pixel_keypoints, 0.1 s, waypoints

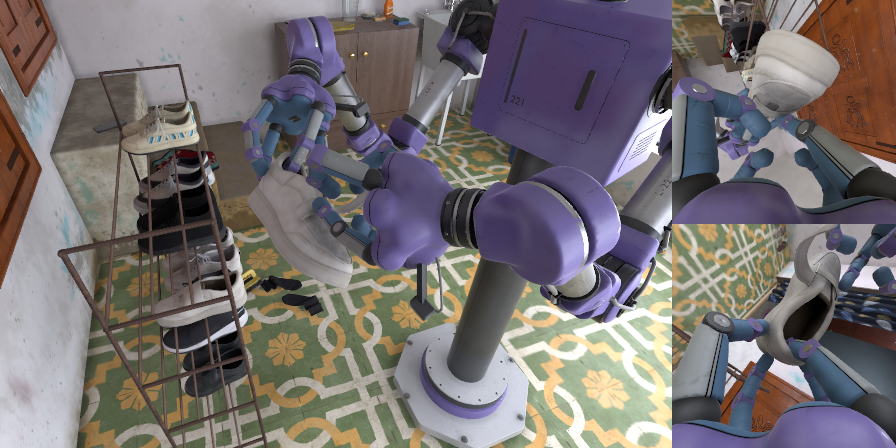R -84 -77 656, -14 94 -30, -70 -31 -65, 63, tips 0 -41 178, -5 0 172, 0 42 177, -37 0 176. L -16 -24 526, -75 -10 65, -43 82 -37, 13, tips 0 -1 178, 34 0 132, 0 -34 132, -34 0 132. Camera 1562, 1 -77 -64

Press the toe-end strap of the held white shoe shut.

R460333499464438491431414506t500523490i487498490m497469485r525499487 L580466489494476488505442492t500500500i500500500m500500501r500500500
